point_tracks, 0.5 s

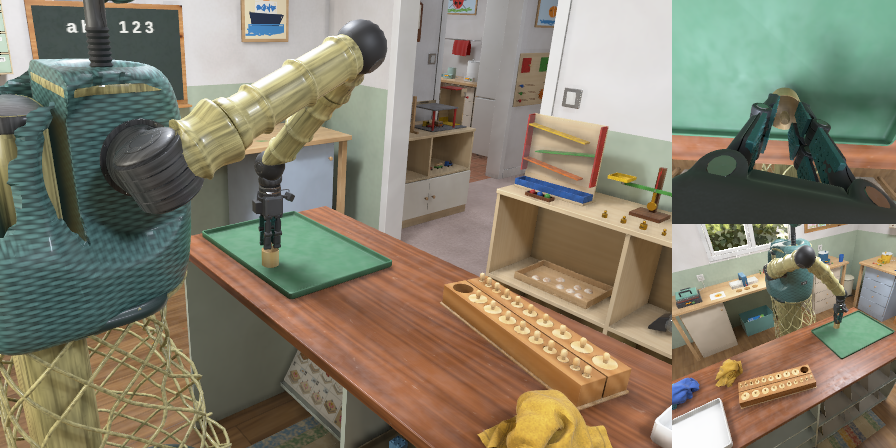R -196 50 1653, -4 94 35, 43 33 -84, 24. Base. Camera 727, 3 -93 -36
0: (269.0, 201.5, 1.611)
1: (266.8, 237.1, 1.672)
2: (271.6, 242.3, 1.635)
base: (0.000, 0.000, 0.000)

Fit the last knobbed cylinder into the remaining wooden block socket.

0: (269.0, 203.0, 1.613)
1: (266.8, 238.5, 1.673)
2: (271.6, 243.8, 1.636)
